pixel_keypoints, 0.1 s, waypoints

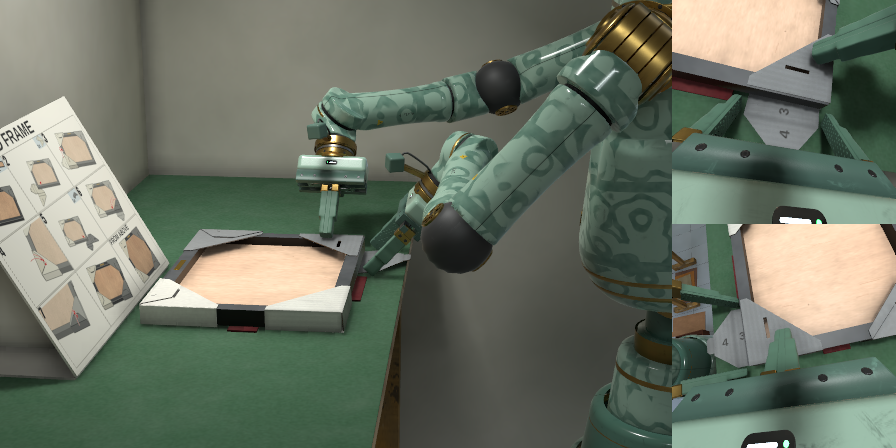R -15 8 1780, -10 91 -40, -99 -4 15, 0. L 63 46 1749, -66 69 30, 12 -30 95, 110. Base. Camera 570, 0 -96 -29

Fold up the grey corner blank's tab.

R497407500496507500483506500 L591464500542526497537562504 B500500500
